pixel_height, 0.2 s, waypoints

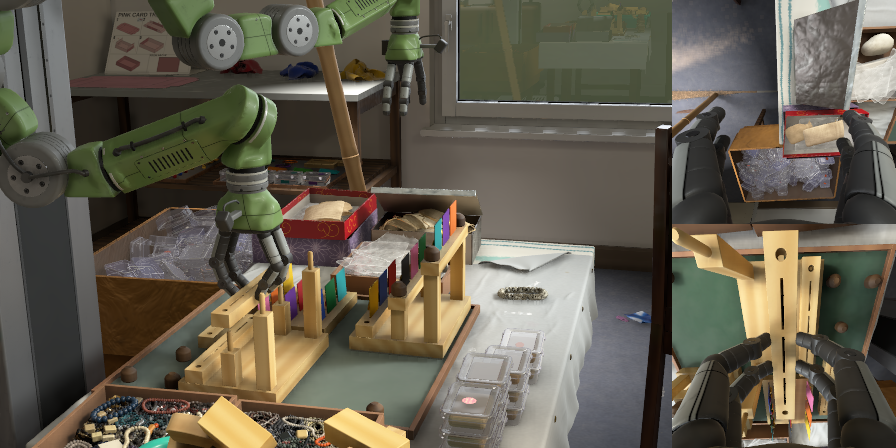R -138 480 1374, -1 100 0, -95 -1 32, 22, tips 18 -19 146, 18 19 146, -18 19 146, -18 -19 146. L 138 327 2090, 0 100 0, -35 0 -94, 126, tips 18 74 147, 18 -74 147, -18 -74 147, -18 74 147. Base. Camera 621, -1 27 96, 100 3 0

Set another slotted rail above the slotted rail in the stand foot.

R254288139499500499485t500515494i500479492m500479492r500519493 L404103294500500500500 B500500500
